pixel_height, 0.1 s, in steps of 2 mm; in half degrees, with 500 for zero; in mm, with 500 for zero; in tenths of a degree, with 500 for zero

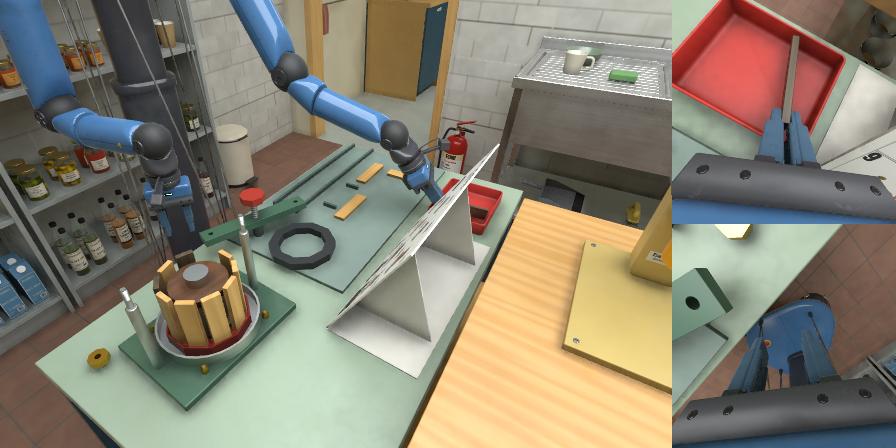R -381 566 749, 0 100 0, -94 0 -35, 42. L 273 577 868, 61 78 -14, -22 0 -98, 9. Base. Camera 1420, -1 60 80, 100 1 0

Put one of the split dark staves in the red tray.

R179226427 L440201421500500501508 B500500500
